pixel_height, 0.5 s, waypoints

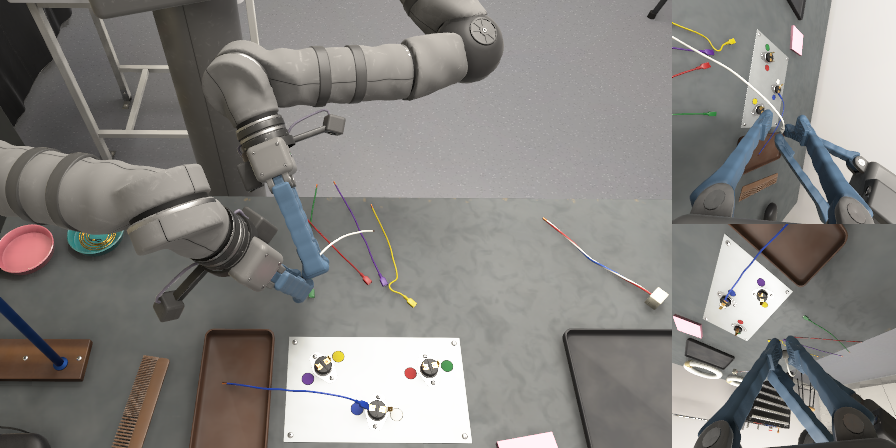R -49 663 363, 41 89 18, -71 19 68, 7. L -26 653 391, 37 57 -73, 1 -79 -61, 36. Camera 805, 0 82 57, 100 0 0

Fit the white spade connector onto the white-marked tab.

R294284142500500500493 L313261152500500500464
